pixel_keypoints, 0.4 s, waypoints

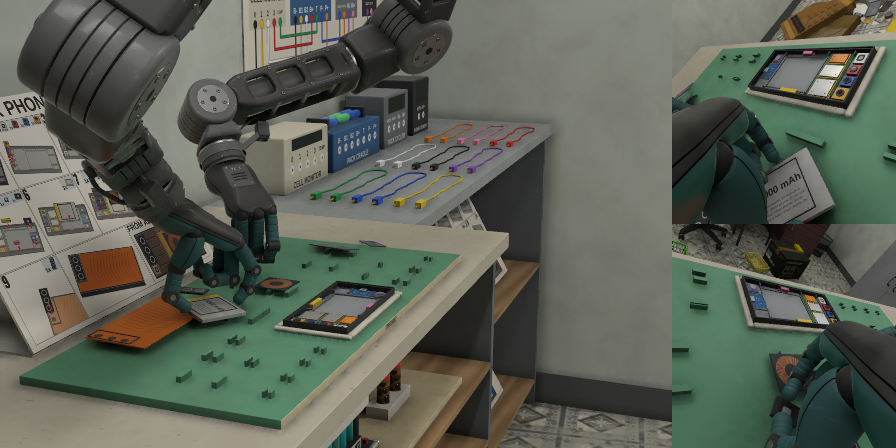R -106 53 1409, 5 96 27, 48 21 -85, 6, tips 18 32 106, 19 61 108, 6 44 64, -10 42 58. L -148 99 1255, -1 98 21, -83 11 -55, 37, tips 15 -11 114, 15 -82 115, 6 -43 74, -10 -40 66. Base. Camera 419, -1 -97 -24

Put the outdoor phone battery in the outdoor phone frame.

R472439465470570464481574471t500502498i501496498m500500500r500500500 L376482501357632502396623500t500495499i501504499m500500499r500500499
